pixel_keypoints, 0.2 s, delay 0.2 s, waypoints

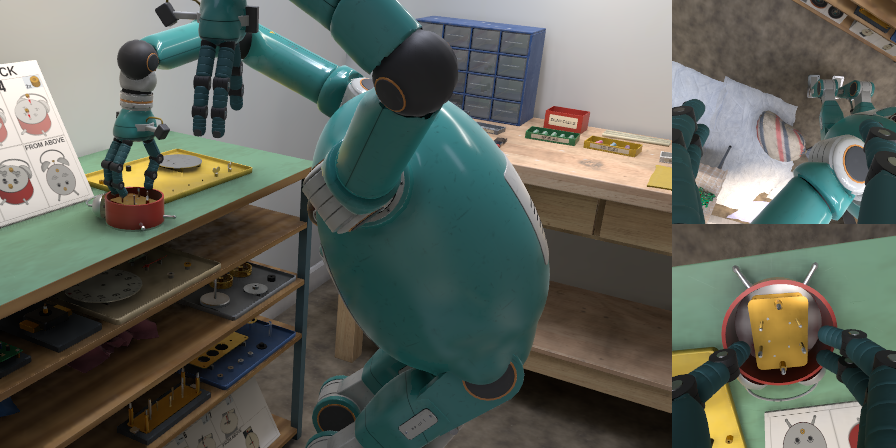R -384 -75 1496, -11 95 29, -54 19 -82, 57, tips 0 -38 146, 12 37 147, -12 36 147. L -144 -144 1005, -6 93 36, 11 -35 93, 126, tips 0 75 145, 12 -74 147, -12 -74 147. Base. Camera 559, 6 -93 -36

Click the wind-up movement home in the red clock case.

R297343496311432490286438510t500512500i500488500m500489500 L388187500 B500500500
